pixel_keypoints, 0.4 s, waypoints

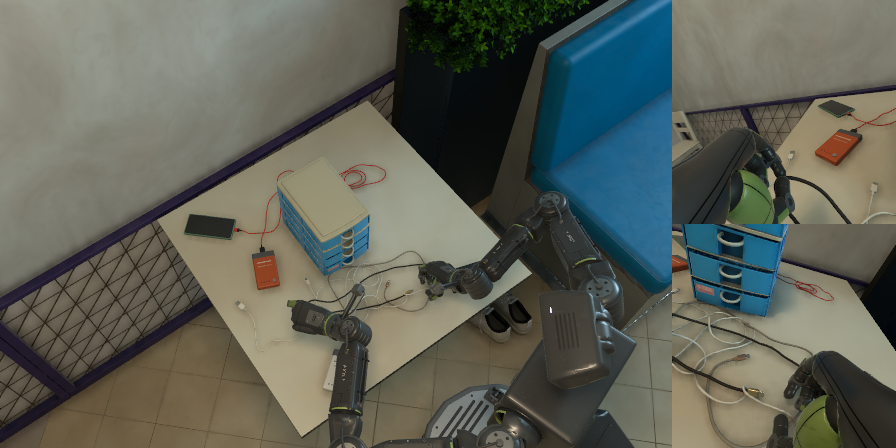R 249 183 1956, -31 58 75, -35 -80 48, 9, tips 17 30 107, 18 64 108, 6 43 75, -10 40 66, -21 39 60. L -85 225 1824, -19 8 98, 93 33 16, 0, tips 18 -45 106, 18 -59 107, 7 -45 63, -10 -43 56, -22 -42 51. Base. Camera 1812, -2 -50 -86

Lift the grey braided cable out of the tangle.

R603562506588604505583587507t501500500i500501500m500500500r500500499l501500500 L474629500t501494496i502506497m500500500r500500500l500500500 B500500500
